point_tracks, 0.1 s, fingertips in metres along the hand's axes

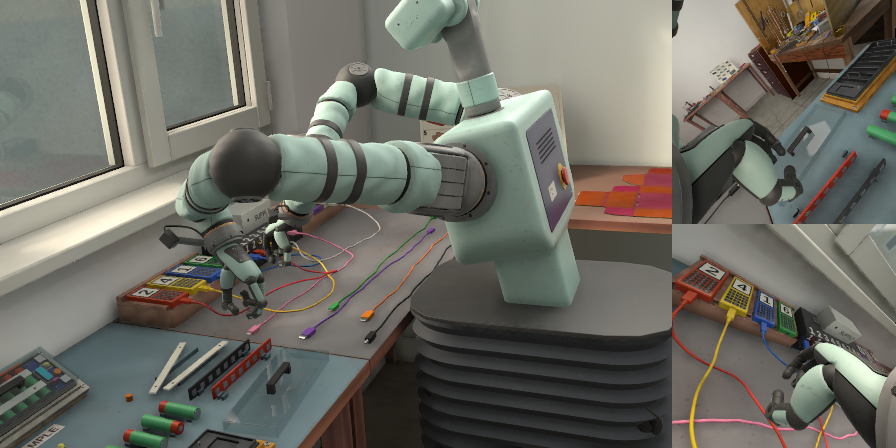R -115 84 1445, 1 98 20, -56 -16 82, 9, tips 14 24 91, 15 55 91, 5 36 62. L -146 148 1144, -1 99 17, -82 -11 57, 9, tips 14 -24 90, 14 -55 92, 5 -36 63. Base. Camera 573, -8 -95 -30
0: (275.4, 205.8, 1.421)
1: (280.5, 266.9, 1.433)
2: (273.3, 263.8, 1.457)
3 thumb: (0.014, 0.024, 0.091)
4 index: (0.015, 0.055, 0.091)
5 middle: (0.005, 0.036, 0.062)
10: (241.8, 241.9, 1.124)
11: (235.5, 315.3, 1.152)
12: (249.2, 318.6, 1.135)
13 thumb: (0.014, -0.024, 0.090)
14 index: (0.014, -0.055, 0.092)
15 middle: (0.005, -0.036, 0.063)
base: (0.000, 0.000, 0.000)

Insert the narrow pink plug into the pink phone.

0: (269.2, 213.6, 1.387)
1: (275.3, 276.1, 1.399)
2: (265.9, 273.3, 1.420)
5 middle: (0.005, 0.037, 0.062)
10: (241.7, 242.0, 1.124)
11: (235.5, 315.4, 1.152)
12: (249.1, 318.7, 1.135)
